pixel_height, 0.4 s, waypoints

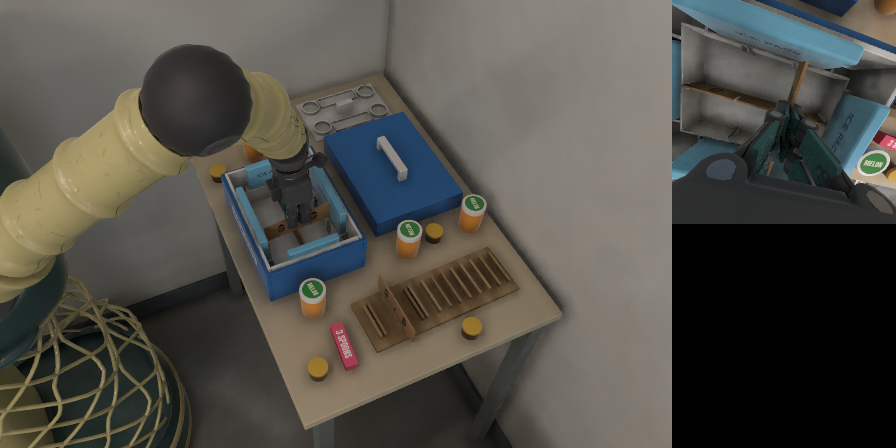R -77 1058 826, 5 100 2, 41 0 -91, 2. Base. Camera 1161, 0 79 61, 100 0 0

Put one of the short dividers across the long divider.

R296219094500500499498 B500500500
